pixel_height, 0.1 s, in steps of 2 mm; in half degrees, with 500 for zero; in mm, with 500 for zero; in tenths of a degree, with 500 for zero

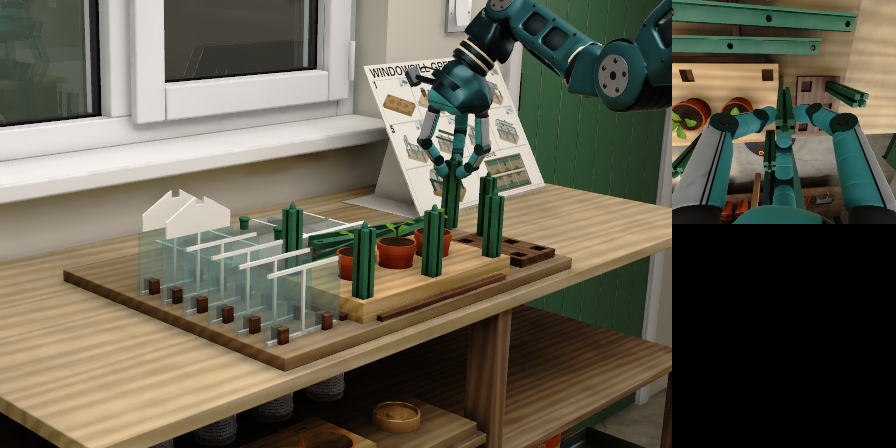R 186 319 1581, -2 99 14, 96 -2 29, 17, tips 0 -17 152, 17 10 152, -12 7 151. Base. Camera 1380, 1 25 97, 100 -3 0

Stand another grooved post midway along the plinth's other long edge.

R426169530506500501485t500509496i489492494m507496496 B500500500
